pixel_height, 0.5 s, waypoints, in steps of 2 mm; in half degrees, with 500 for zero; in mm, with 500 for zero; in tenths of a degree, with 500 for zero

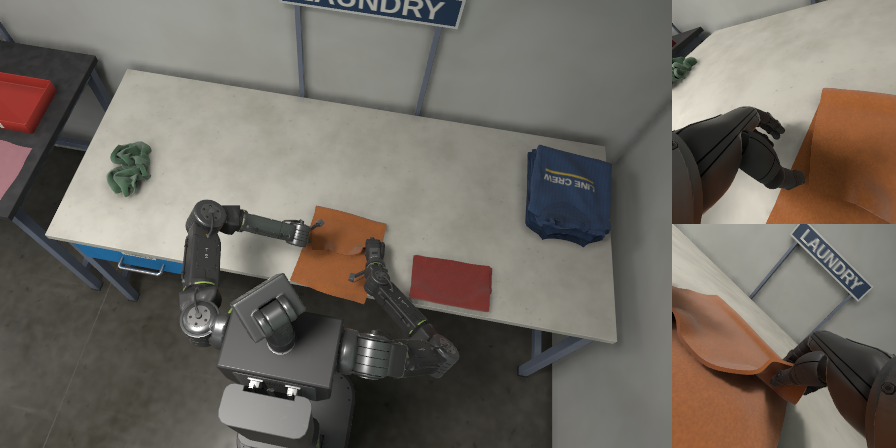R 149 1627 738, 0 87 50, 1 -50 87, 0, tips 14 33 106, 19 47 107, 4 44 107, -11 38 103, -23 40 92. L -76 1617 773, 33 94 0, 60 -21 -78, 57, tips 12 -8 105, 16 -79 103, 5 -77 104, -11 -70 102, -23 -71 92. Base. Camera 2467, 2 89 45, 100 -2 0

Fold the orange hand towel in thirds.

R368245420500500500501t501530487i497481492m500489494r500500500l500500500 L303235427500504501502t500504500i501504502m499501502r500494500l499493499 B500500500
